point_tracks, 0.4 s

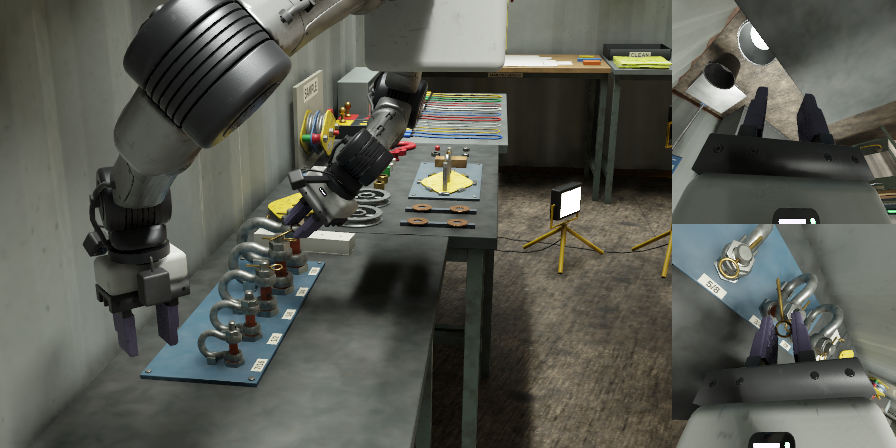R -64 2 1473, -65 65 39, -57 -76 32, 20. L -223 133 1000, 2 95 31, 83 -19 52, 38. Base. Camera 597, -2 -95 -31
0: (343.0, 178.0, 1.426)
1: (304.6, 233.0, 1.467)
2: (291.9, 215.6, 1.480)
10: (137.2, 239.6, 0.964)
11: (169.9, 328.9, 1.016)
12: (123.2, 341.7, 0.985)
base: (0.000, 0.000, 0.000)

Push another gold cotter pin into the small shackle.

0: (351.0, 214.2, 1.320)
1: (305.6, 269.6, 1.358)
2: (305.2, 262.6, 1.375)
10: (137.2, 239.3, 0.963)
11: (169.9, 328.6, 1.015)
12: (123.1, 341.4, 0.985)
